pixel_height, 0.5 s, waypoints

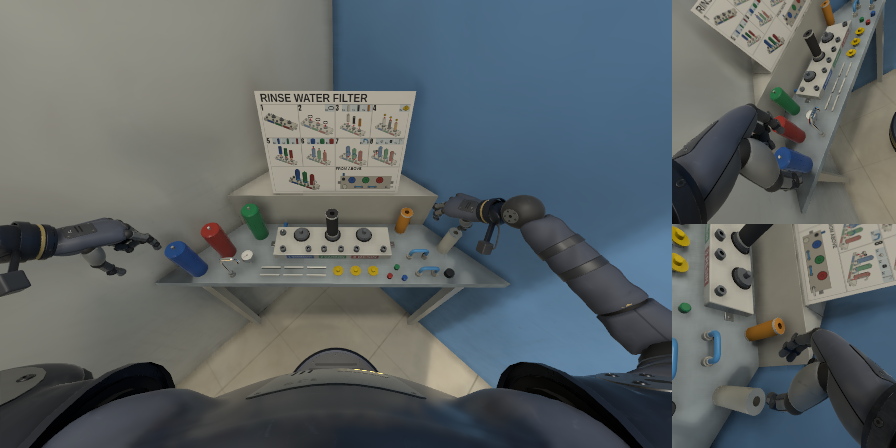R 352 565 405, 23 93 28, -78 0 63, 56, tips 15 12 125, 23 82 125, 7 83 125, -10 40 66, -21 39 59. L -444 456 226, 0 100 0, -62 0 -78, 43, tips 15 -8 125, 15 -86 126, 6 -44 74, -10 -40 66, -21 -39 60. Base. Head 0 55. Camera 738, 0 82 57, 100 0 0

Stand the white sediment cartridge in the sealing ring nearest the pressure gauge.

R458227143498502501501t500500500i501499500m500500500r500500500l500500500 L137257282500500500499t500500500i500500500m500500500r500500500l500500500 B500500499
